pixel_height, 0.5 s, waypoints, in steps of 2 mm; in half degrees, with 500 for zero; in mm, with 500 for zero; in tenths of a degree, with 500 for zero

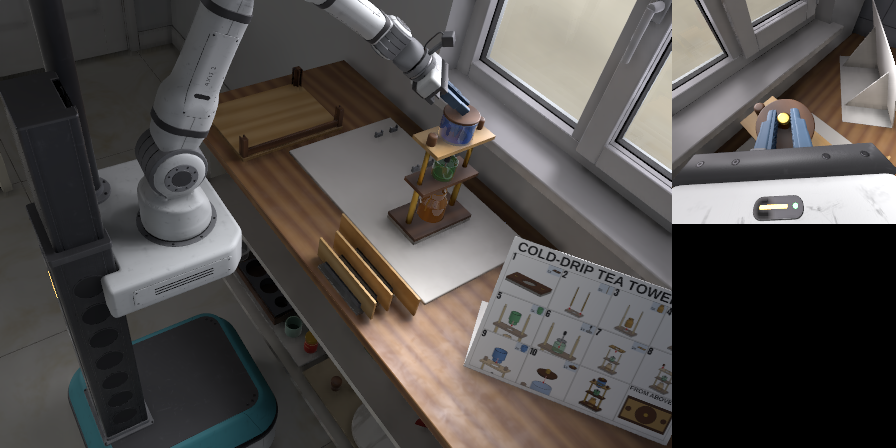R 365 762 1129, 81 57 -12, -14 0 -99, 17. Base. Camera 1884, 8 71 69, 99 -11 0

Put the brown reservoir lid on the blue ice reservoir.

R461106560500500500540 B500500500
